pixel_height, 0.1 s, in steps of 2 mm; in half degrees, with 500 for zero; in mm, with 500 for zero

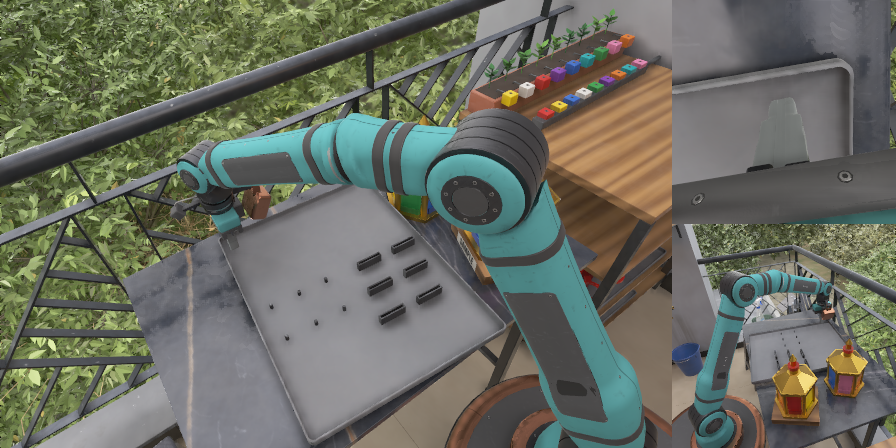R -296 714 668, 0 100 0, -52 0 86, 0. Camera 1479, -5 71 71, 100 8 0

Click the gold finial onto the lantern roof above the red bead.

R232250371
